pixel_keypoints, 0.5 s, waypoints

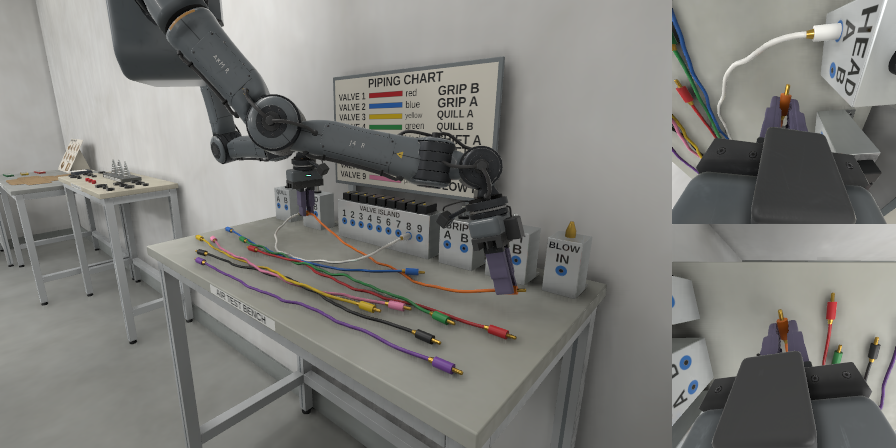R 294 106 690, 23 97 0, -59 14 -80, 14. L -86 -38 1158, 3 95 30, 88 -17 45, 13. Base. Camera 344, -3 -96 -26

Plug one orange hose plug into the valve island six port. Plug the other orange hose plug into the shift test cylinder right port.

R642459521667553507670555518 L481416442495478435488480449 B500500500
